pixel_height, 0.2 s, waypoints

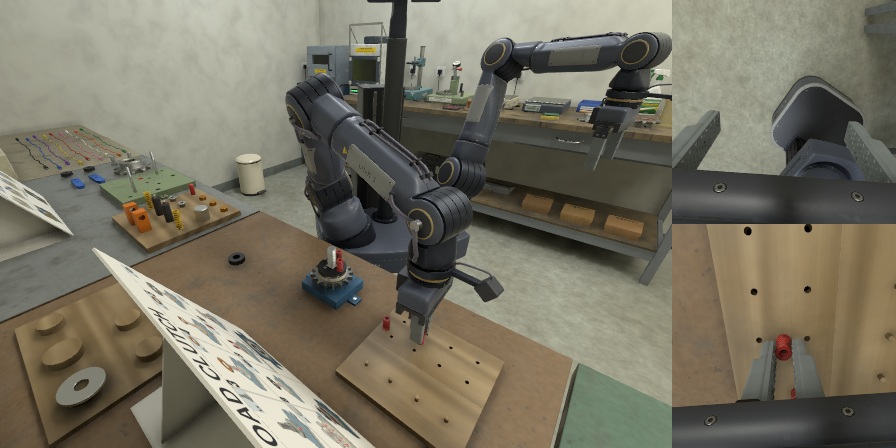R 137 427 379, 0 100 0, -62 0 -79, 14. L 620 243 724, 0 100 0, -79 0 -61, 110. Base. Camera 464, -1 49 87, 100 1 0

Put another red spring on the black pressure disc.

R419329038500501501492 L599158221 B500500500
